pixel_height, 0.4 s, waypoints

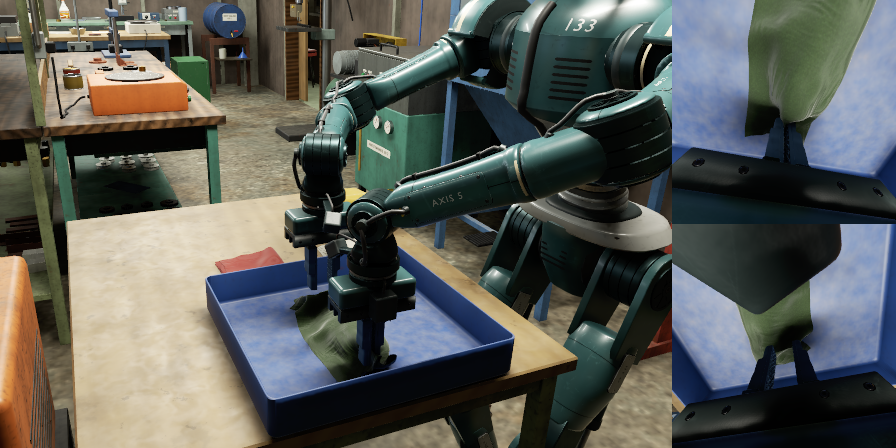R -15 448 882, 0 100 0, -92 0 -40, 24. L 55 488 730, 0 100 0, 93 0 38, 4. Base. Camera 518, 1 37 93, 100 -2 0

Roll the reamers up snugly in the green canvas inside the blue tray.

R320278069501500500520 L368353030500500500501 B500500500
